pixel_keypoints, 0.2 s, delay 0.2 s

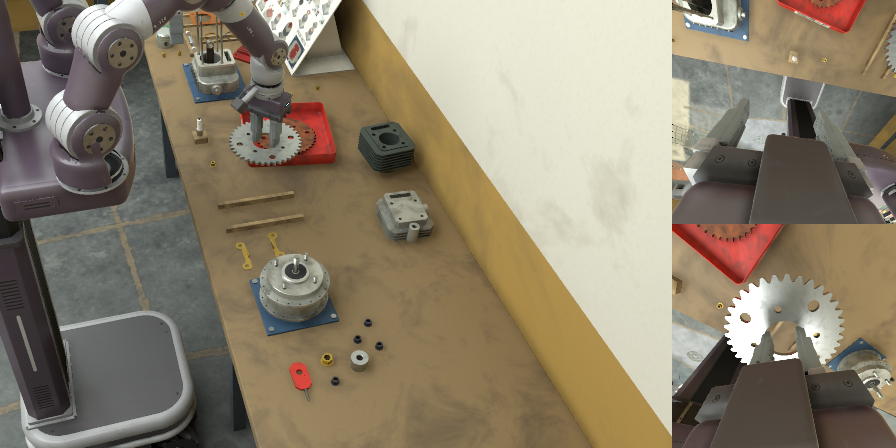R -155 -190 1670, -9 72 69, 89 36 -27, 34. L -368 -445 1704, -8 71 70, 32 68 -66, 94. Base. Camera 1199, 9 -72 -69

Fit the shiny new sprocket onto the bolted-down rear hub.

R431302499418363499441377498 L333137499341224500333186499 B492396500
